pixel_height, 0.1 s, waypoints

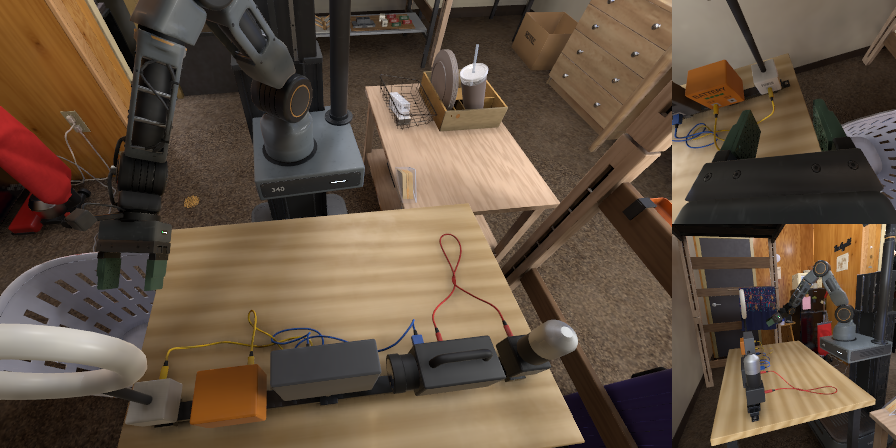R -346 483 234, -2 49 -87, -100 -1 2, 66. Base. Camera 667, 0 80 60, 100 0 0

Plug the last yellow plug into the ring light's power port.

R128269195499503500528 B500500500
